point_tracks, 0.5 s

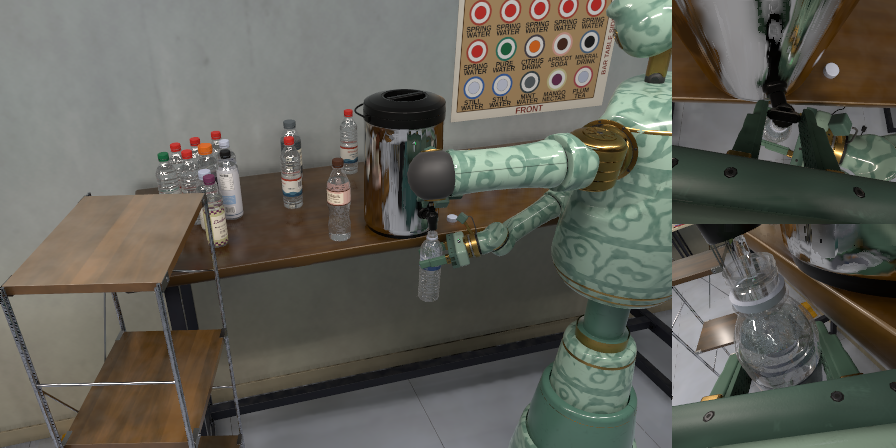R 246 95 1574, -93 26 25, 10 -47 88, 56. L 254 -57 1470, -1 32 95, 100 -6 3, 33. Base. Camera 1839, -3 -88 -47
0: (465.1, 246.2, 1.545)
1: (423.3, 264.2, 1.541)
2: (422.3, 250.0, 1.607)
10: (440.6, 183.7, 1.356)
11: (441.8, 200.6, 1.471)
12: (421.9, 201.8, 1.469)
base: (0.000, 0.000, 0.000)

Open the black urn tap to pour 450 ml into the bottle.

0: (465.2, 245.8, 1.545)
1: (423.3, 263.5, 1.542)
2: (422.3, 249.7, 1.606)
10: (439.7, 179.5, 1.367)
11: (440.5, 196.6, 1.481)
12: (421.5, 197.7, 1.480)
